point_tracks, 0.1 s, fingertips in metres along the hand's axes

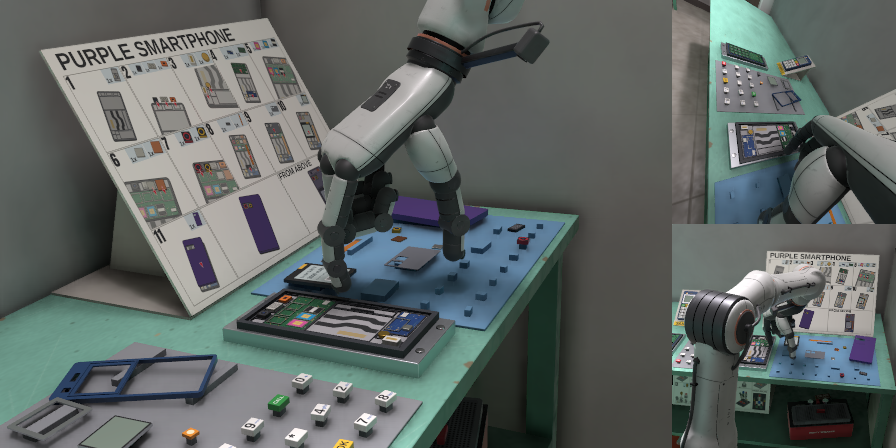R 60 36 821, 14 93 33, -93 24 -27, 72, tips 22 1 177, 21 126 178, 9 62 105, -14 57 94, -30 55 85. Base. Camera 1098, -5 -95 -30
0: (378.8, 145.2, 0.781)
1: (434.0, 247.5, 0.834)
2: (351.8, 270.0, 0.809)
3 thumb: (0.022, 0.001, 0.177)
4 index: (0.021, 0.126, 0.178)
5 middle: (0.009, 0.062, 0.105)
6 ring: (-0.014, 0.057, 0.094)
7 little: (-0.030, 0.055, 0.085)
base: (0.000, 0.000, 0.000)

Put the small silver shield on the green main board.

0: (384.3, 140.4, 0.796)
1: (432.4, 244.3, 0.843)
2: (363.3, 261.1, 0.826)
3 thumb: (0.022, 0.013, 0.177)
4 index: (0.021, 0.114, 0.178)
